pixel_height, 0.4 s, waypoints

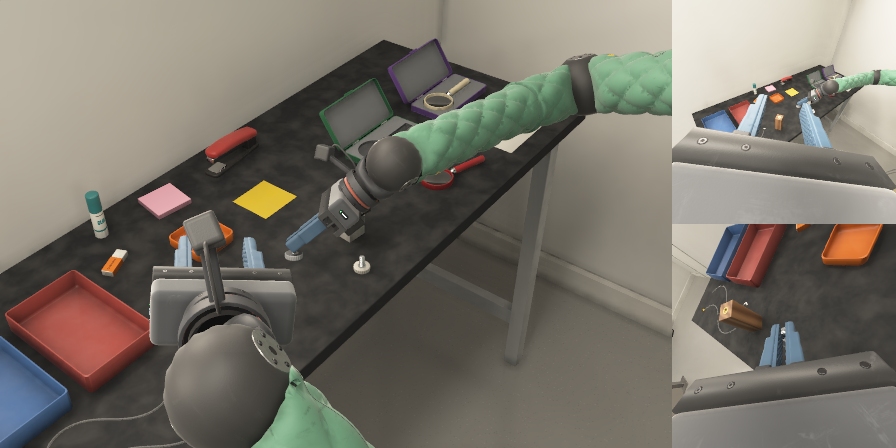R -90 870 1029, -78 61 -17, 3 31 95, 6. L -120 484 561, -18 23 96, 97 18 14, 46. Camera 986, -2 63 78, 100 3 0

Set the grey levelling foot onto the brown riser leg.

R284205191444494511494 L229191480492507503500
